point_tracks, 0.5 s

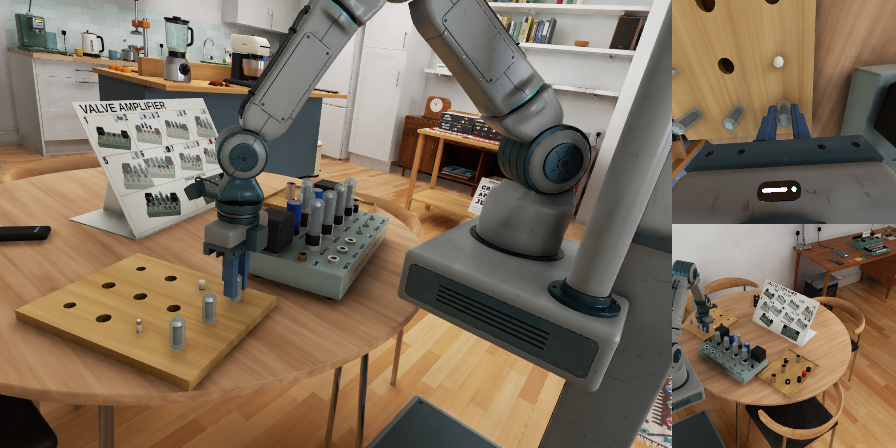R -166 102 678, -12 93 35, 34 -29 89, 19. Base. Camera 1128, 13 -93 -35
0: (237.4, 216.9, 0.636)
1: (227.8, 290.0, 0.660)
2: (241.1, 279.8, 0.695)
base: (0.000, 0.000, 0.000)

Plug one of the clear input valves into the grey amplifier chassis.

0: (248.0, 163.2, 0.616)
1: (241.0, 238.6, 0.649)
2: (247.7, 234.6, 0.667)
